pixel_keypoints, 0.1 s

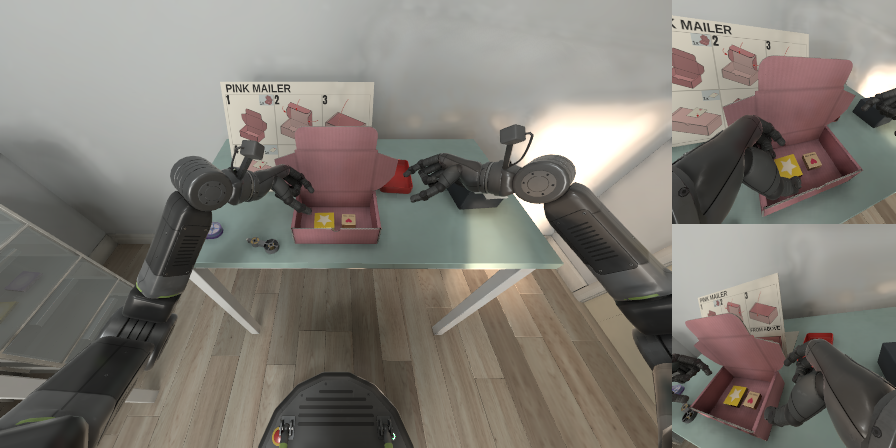R 175 -91 515, -81 37 46, 1 -77 64, 47, tips 15 4 124, 15 89 125, 6 44 74, -10 40 66, -22 39 60. L -65 -59 522, 69 48 54, -3 77 -64, 35, tips 15 -12 125, 15 -81 125, 6 -43 74, -10 -40 66, -21 -40 60. Base. Head 0 42. Camera 1270, 0 -64 -77

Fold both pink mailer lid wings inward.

R631400501578457496572425505t500500500i500500500m500500500r500500500l500500500 L396405500444464485449436494t500500500i500500500m500500500r500500500l500500500
